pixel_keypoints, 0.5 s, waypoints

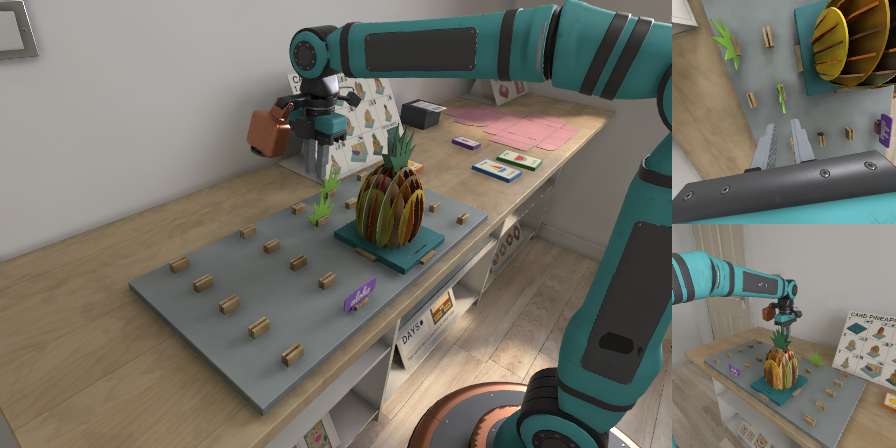R -41 -111 844, -6 84 54, 76 39 -53, 20. Camera 520, 6 -84 -53

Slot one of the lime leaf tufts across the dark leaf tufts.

R479394557470466552484476553
